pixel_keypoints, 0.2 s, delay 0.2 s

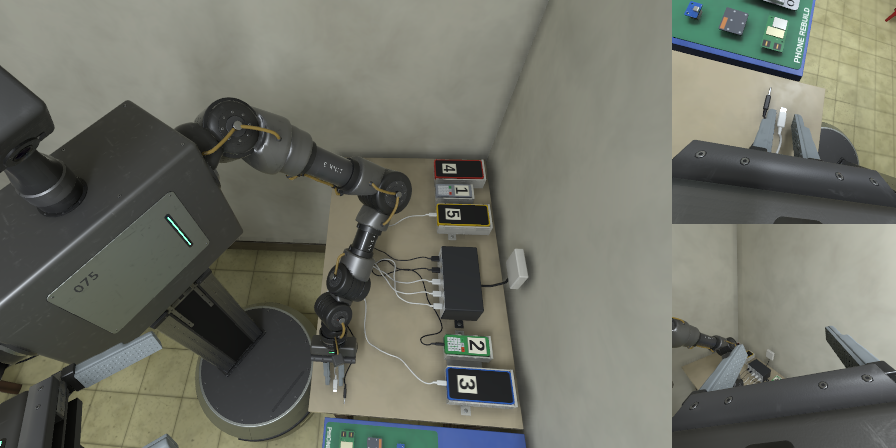R -162 147 344, 86 -43 26, 45 44 -78, 110. L -4 402 1017, 1 93 36, -99 -2 10, 23. Base. Camera 1104, -7 -51 -86

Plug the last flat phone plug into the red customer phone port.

R168864500 L497676510490732509507733510 B500500500
